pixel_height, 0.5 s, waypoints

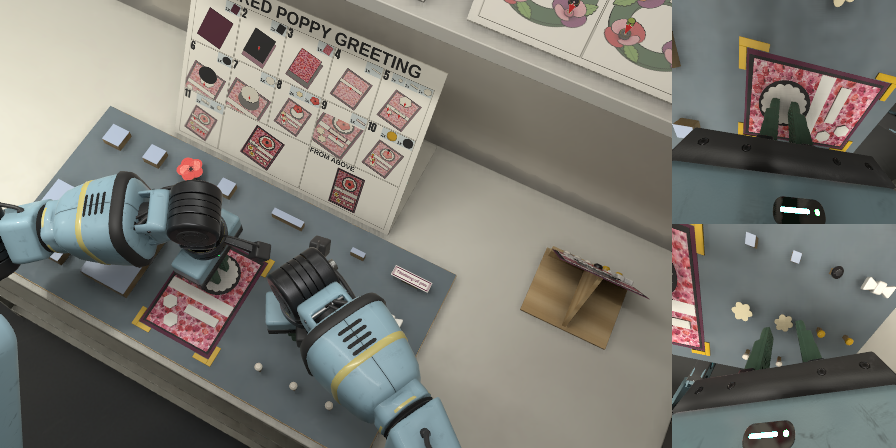R -38 1056 310, 0 100 0, 100 0 3, 33. L -186 1080 416, 0 100 0, -48 0 -88, 14. Base. Camera 1107, 0 91 42, 100 0 0

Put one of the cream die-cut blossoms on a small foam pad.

R309334037 L215265041500500500500 B500500500
